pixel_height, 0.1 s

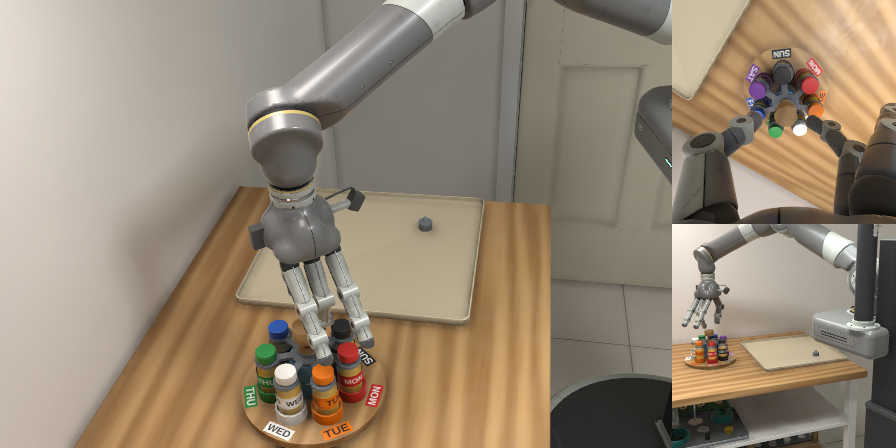R -96 683 803, 0 100 1, 45 1 -90, 59, tips 0 -42 176, 30 123 159, 0 41 178, -30 124 158. Camera 864, -5 57 82, 100 8 0

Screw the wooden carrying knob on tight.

R331277209500500500501t500499500i500502498m500500500r500500500
